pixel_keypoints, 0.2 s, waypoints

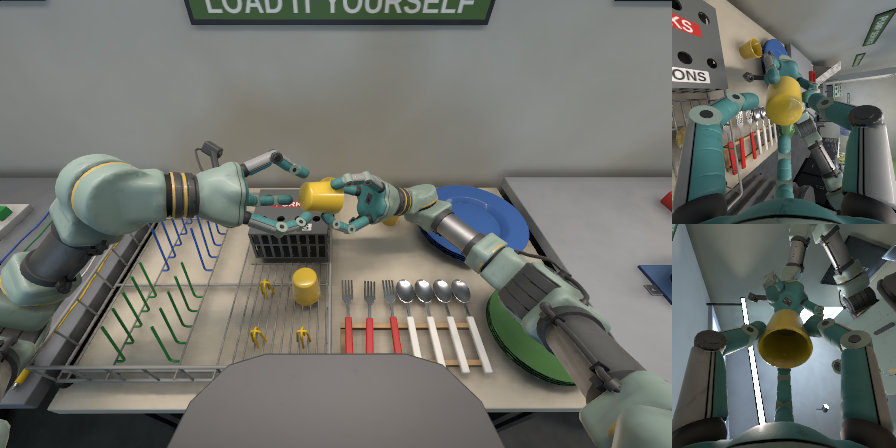R -12 -48 501, -84 -1 -55, 48 49 -73, 49, tips 0 -31 146, 29 17 146, -29 17 146. L -66 -45 464, 82 -5 57, 23 -89 -40, 64, tips 0 40 147, 35 -20 147, -35 -20 146. Base. Head 0 46. Camera 1319, 0 -69 -72

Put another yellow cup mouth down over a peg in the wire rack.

R543463500486448490500468511t500513495i483490493m516490494 L400458528476426532468488522t500494500i496503500m504502500 B500500500
